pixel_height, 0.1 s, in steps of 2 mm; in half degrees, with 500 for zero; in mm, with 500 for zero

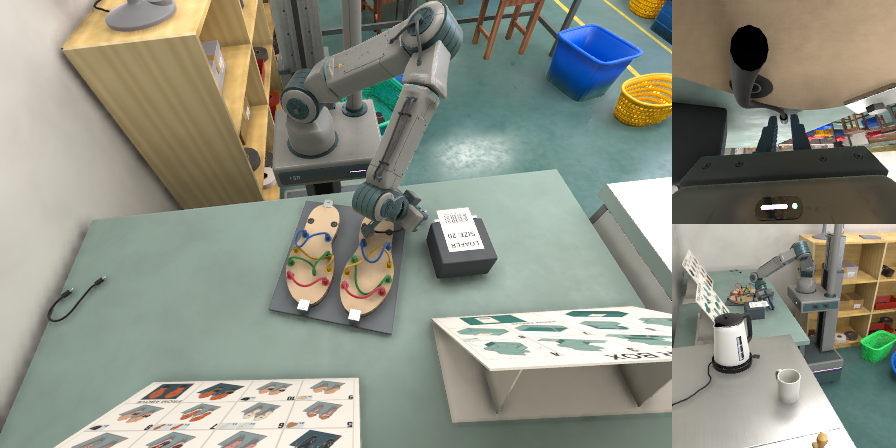R 166 698 506, 58 73 37, -54 0 84, 18. Camera 1516, -6 82 57, 100 8 0

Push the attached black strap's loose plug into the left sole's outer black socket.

R419213407500500500500
